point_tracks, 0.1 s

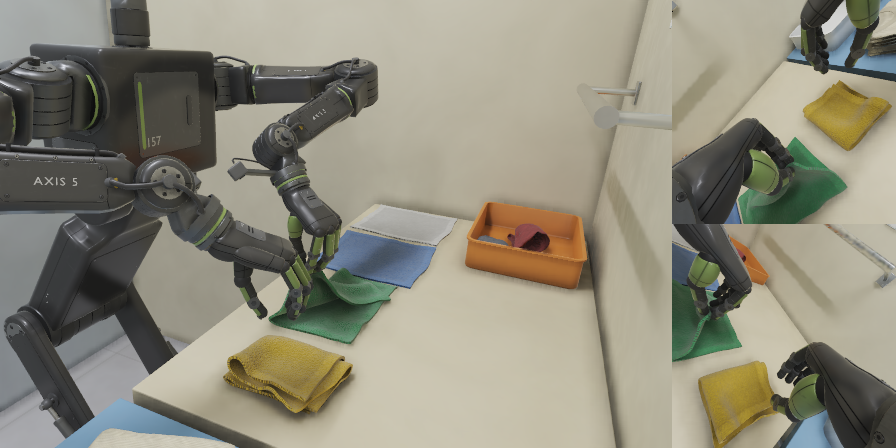R -83 113 664, 12 92 36, 97 -18 14, 24, tips 15 27 124, 21 66 125, 4 67 125, -12 67 122, -27 69 109. L -47 76 841, -5 94 34, -77 -26 59, 1, tips 14 -33 124, 20 -49 125, 4 -48 125, -12 -47 122, -28 -49 110. Base. Camera 1293, 5 -94 -34
0: (259.4, 224.6, 0.620)
1: (258.8, 308.4, 0.661)
2: (290.7, 301.8, 0.667)
3: (0.015, 0.027, 0.124)
4: (0.021, 0.066, 0.125)
5: (0.004, 0.067, 0.125)
6: (-0.012, 0.067, 0.122)
7: (-0.027, 0.069, 0.109)
10: (310.8, 201.2, 0.800)
11: (303.9, 264.9, 0.847)
12: (312.6, 268.6, 0.835)
13: (0.014, -0.033, 0.124)
14: (0.020, -0.049, 0.125)
15: (0.004, -0.048, 0.125)
16: (-0.012, -0.047, 0.122)
17: (-0.028, -0.049, 0.110)
base: (0.000, 0.000, 0.000)

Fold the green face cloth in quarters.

0: (259.5, 224.8, 0.620)
1: (258.9, 308.5, 0.661)
2: (290.8, 301.9, 0.667)
7: (-0.027, 0.069, 0.110)
10: (316.6, 205.2, 0.798)
11: (309.0, 268.7, 0.845)
12: (317.5, 272.4, 0.834)
13: (0.017, -0.049, 0.119)
14: (0.020, -0.038, 0.121)
15: (0.005, -0.043, 0.123)
